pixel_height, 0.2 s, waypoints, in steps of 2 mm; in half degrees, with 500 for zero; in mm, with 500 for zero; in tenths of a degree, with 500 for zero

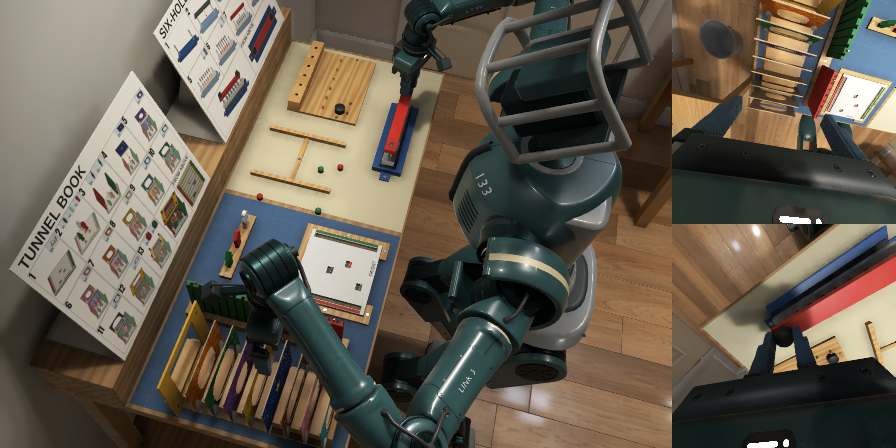R 217 1165 1136, -1 100 0, -58 0 -82, 25. L -54 984 425, 1 100 0, 26 0 97, 110. Base. Camera 2067, 3 84 54, 100 -4 0

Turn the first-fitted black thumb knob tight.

R407085451499557500476 L276332542500500501500 B501500500
